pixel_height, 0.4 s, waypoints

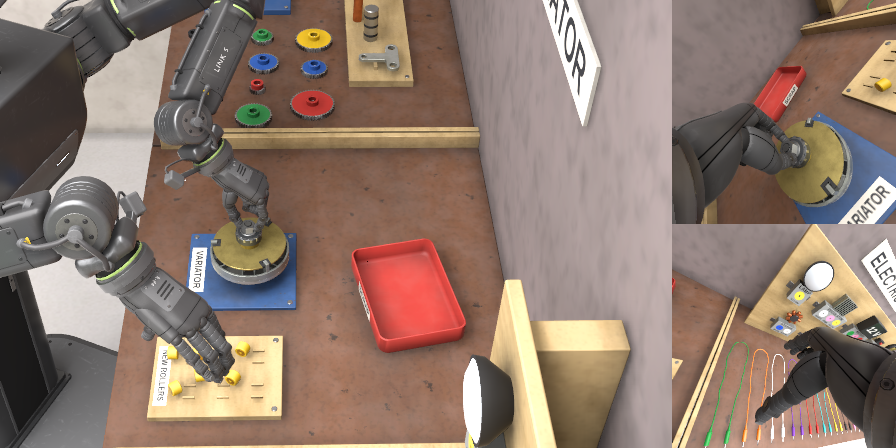R -155 893 714, 0 100 0, 92 0 -39, 81, tips 13 -10 103, 18 89 104, 3 90 105, -11 90 102, -24 88 86. L -126 1123 1146, -2 100 0, -98 -2 21, 6, tips 12 -27 104, 13 -54 105, 5 -37 53, -8 -35 47, -18 -34 43. Base. Camera 1235, 1 70 71, 100 -1 0

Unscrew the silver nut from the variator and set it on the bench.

R185347341500500500500 L248223112502378498494t502487495i502513496m500500500r500500500l500500500 B500500500
